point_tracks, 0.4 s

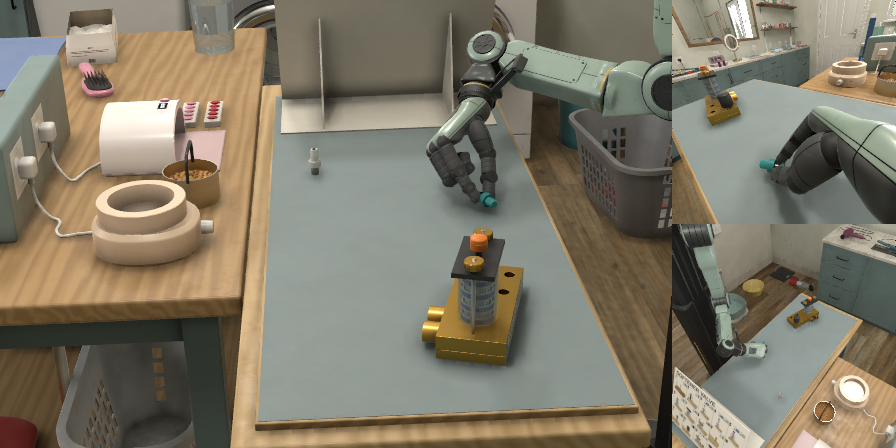R 231 -53 1827, 31 93 -20, -90 23 -36, 0, tips 20 39 149, 22 65 150, 8 52 78, -13 49 70. Base. Camera 808, -3 -90 -44
0: (452.1, 123.4, 1.850)
1: (482.1, 189.1, 1.830)
2: (471.4, 191.8, 1.823)
3: (0.020, 0.039, 0.149)
4: (0.022, 0.065, 0.150)
5: (0.008, 0.052, 0.078)
6: (-0.013, 0.049, 0.070)
base: (0.000, 0.000, 0.000)

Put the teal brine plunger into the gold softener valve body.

0: (430.5, 122.2, 1.784)
1: (454.0, 193.5, 1.798)
2: (443.2, 196.7, 1.791)
3: (0.021, 0.050, 0.146)
4: (0.024, 0.054, 0.147)
5: (0.008, 0.053, 0.077)
6: (-0.014, 0.051, 0.068)
